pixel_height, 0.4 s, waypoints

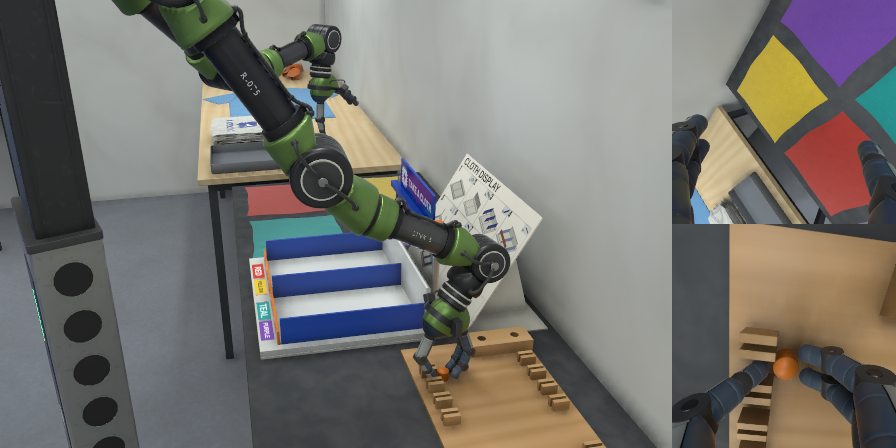R 186 767 1031, 0 100 1, 93 0 37, 26, tips 0 -22 146, 12 21 147, -12 21 146. L -5 501 1875, 34 87 37, -58 50 -64, 126, tips 0 75 145, 12 -74 147, -12 -74 147. Base. Camera 795, -1 41 91, 100 2 0

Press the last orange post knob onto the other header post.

R442370027t500500500i500500500m500500500 L337117294 B500500500
